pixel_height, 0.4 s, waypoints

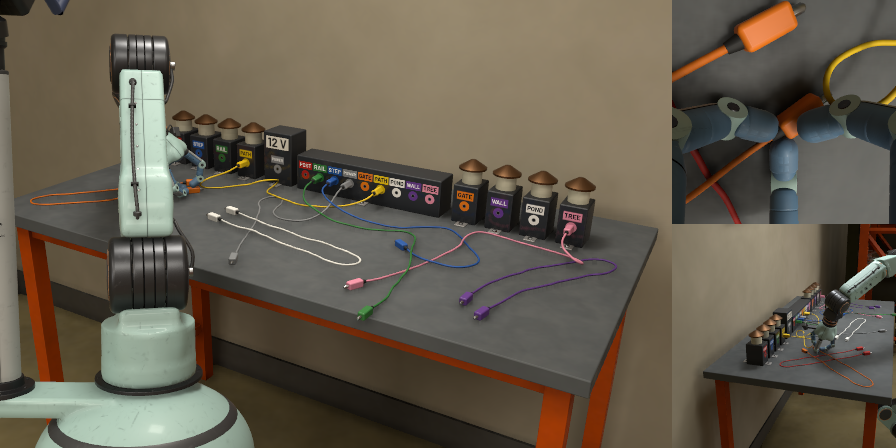R -337 577 1631, 38 91 17, 76 -20 -62, 12, tips 0 -13 133, 15 9 130, -10 6 133. Base. Camera 582, 1 37 93, 100 -2 0

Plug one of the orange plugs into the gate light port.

R187193000499500500488t500507495i494496497m509495493 B500500500
